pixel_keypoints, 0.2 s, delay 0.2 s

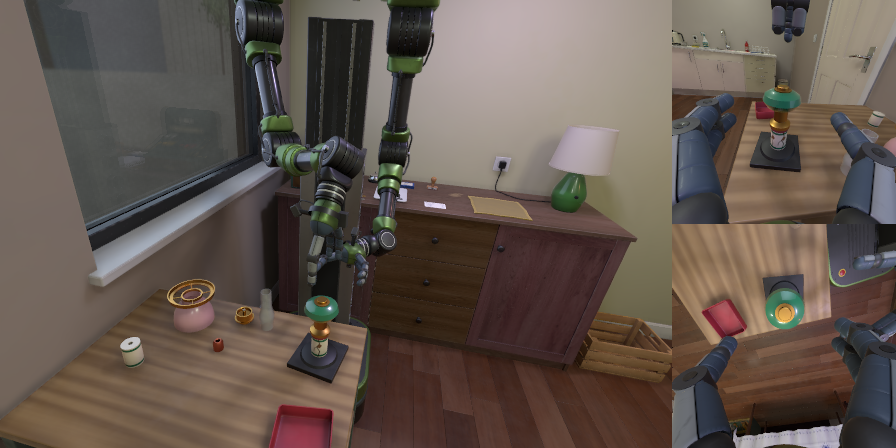R -27 90 730, -6 91 41, 36 -36 86, 107, tips 0 -63 146, 12 62 146, -12 62 147. L 7 130 879, -33 37 -87, -94 -19 27, 107, tips 0 62 146, 12 -62 147, -12 -61 146. Base. Camera 1420, 6 -91 -41

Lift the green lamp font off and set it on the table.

R489516527474610523496565527t500500500i500500500m500500500 L513562520481586520521601524t500500500i500500500m500499500 B500500500
